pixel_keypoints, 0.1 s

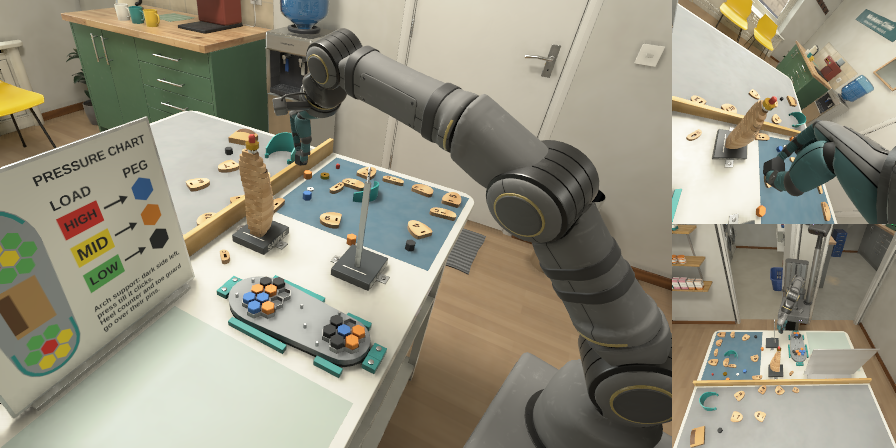R -62 -128 742, -7 81 58, -35 -56 75, 8, tips 13 25 104, 13 54 105, 5 38 52. Base. Camera 596, 7 -81 -58

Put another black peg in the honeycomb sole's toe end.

R458347517458445519457437512t501510498i502488496m500500500 B500500500
